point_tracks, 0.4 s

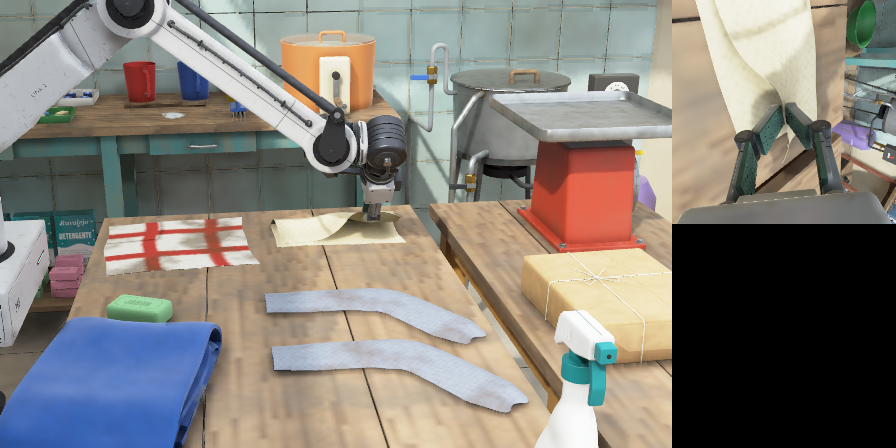R 67 -20 1793, -9 51 85, -11 -86 50, 3. Base. Camera 625, 0 -94 -33
0: (375.5, 180.8, 1.690)
1: (368.6, 217.9, 1.787)
2: (367.2, 208.5, 1.799)
base: (0.000, 0.000, 0.000)

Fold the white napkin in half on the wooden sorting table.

0: (383.6, 205.3, 1.667)
1: (375.3, 236.1, 1.771)
2: (374.1, 227.1, 1.779)
